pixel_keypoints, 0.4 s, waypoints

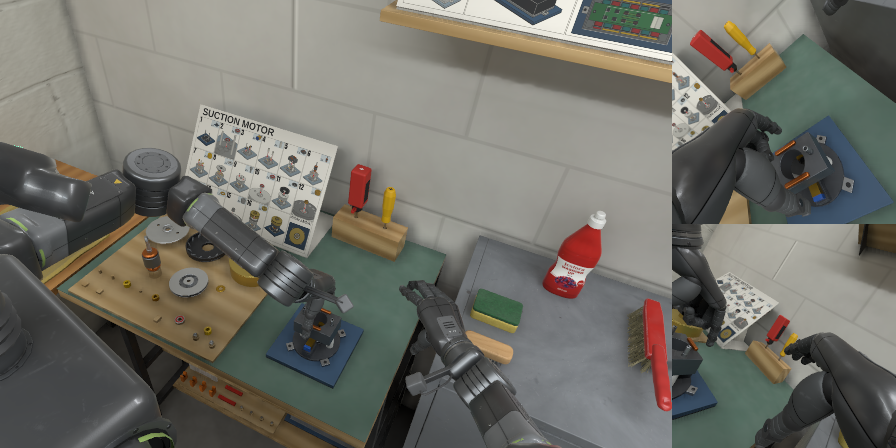R 145 185 912, -29 18 94, -11 -98 15, 96, tips 15 -12 123, 21 106 124, 4 106 125, -13 107 122, -28 104 102. L -36 186 965, -6 77 64, -43 55 -71, 63, tips 15 5 124, 15 -102 125, 6 -44 74, -10 -40 66, -22 -39 60. Base. Camera 868, 7 -76 -64

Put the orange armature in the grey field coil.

R603641500577685500569595500t500500500r500500500 L469551494460628505473600486t500483500i499521501m500500500l500500499 B499500500
